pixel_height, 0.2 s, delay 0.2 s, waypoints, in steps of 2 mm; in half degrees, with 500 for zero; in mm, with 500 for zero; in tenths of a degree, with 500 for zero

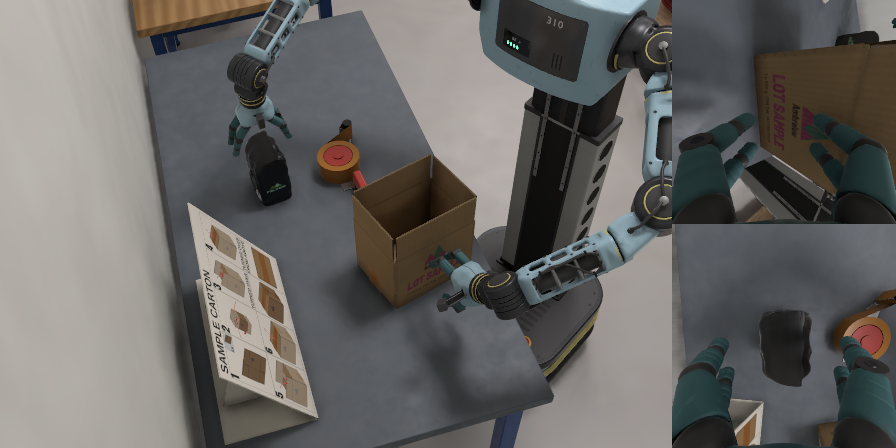R -273 1226 1288, -5 99 13, 93 -1 38, 112, tips 18 -66 131, 19 66 131, -19 66 131, -19 -66 131. L 138 1285 900, -39 64 66, -33 -76 56, 60, tips 18 38 131, 19 -38 131, -19 -38 131, -19 37 131. Base. Camera 2192, -6 77 63, 100 7 0

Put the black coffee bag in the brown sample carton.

R263154452500498501493t500506500i500495500m500495500r500505500 L447276454500500501501t500500501i500500500m500500500r500500500 B500499500
